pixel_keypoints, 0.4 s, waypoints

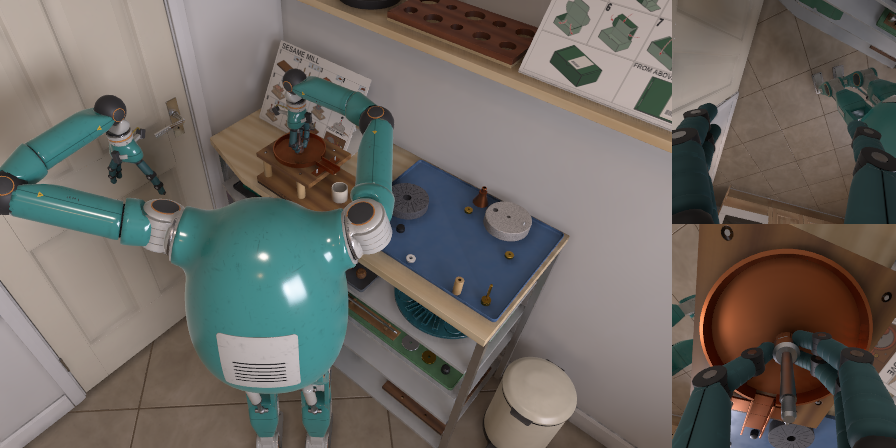R -118 -251 1684, 0 69 73, 34 -69 64, 16, tips 0 -17 145, 12 16 146, -12 16 146. L -538 -111 1426, 1 69 73, 93 26 -26, 126, tips 0 75 145, 12 -74 147, -12 -74 147. Base. Camera 1198, 0 -69 -73

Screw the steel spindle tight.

R459335500459382506466380494t500526486i500478491m500478490 L290385500325447501281428500 B500500500
